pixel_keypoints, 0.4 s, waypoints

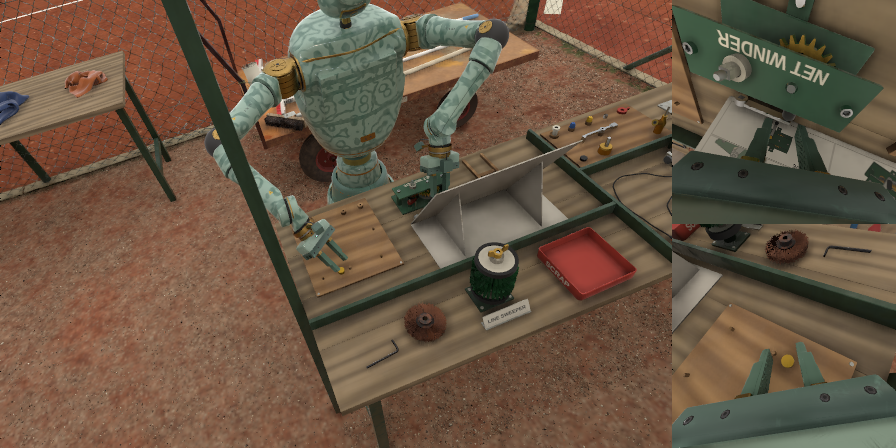R 9 109 1232, 68 69 25, -50 69 -52, 34. L 324 -100 1350, 10 90 42, 92 -24 31, 33. Base. Camera 1025, -15 -66 -73

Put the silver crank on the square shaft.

R473513500 L603399502610451502595456505 B500500500
